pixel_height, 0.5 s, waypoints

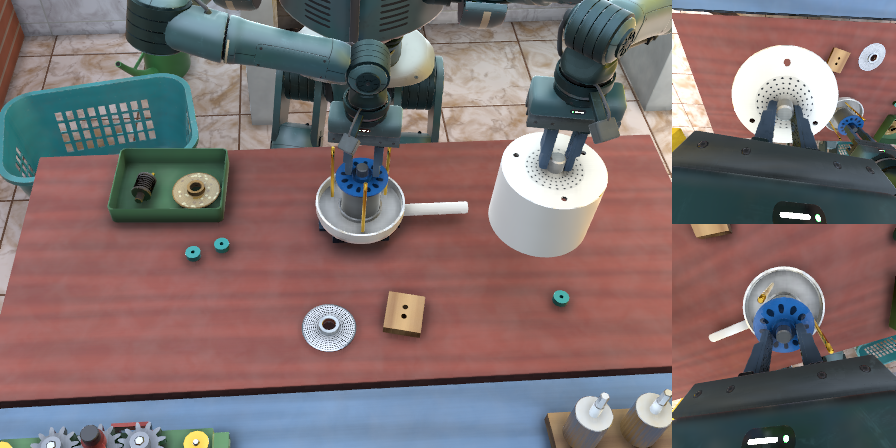R 53 903 843, 0 100 0, -100 0 10, 34. L 303 728 697, 1 100 0, -99 1 13, 21. Base. Camera 1053, 1 78 62, 100 -1 0

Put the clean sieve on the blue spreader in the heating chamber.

R360152200502500500513 L556158325500499500494 B500500500
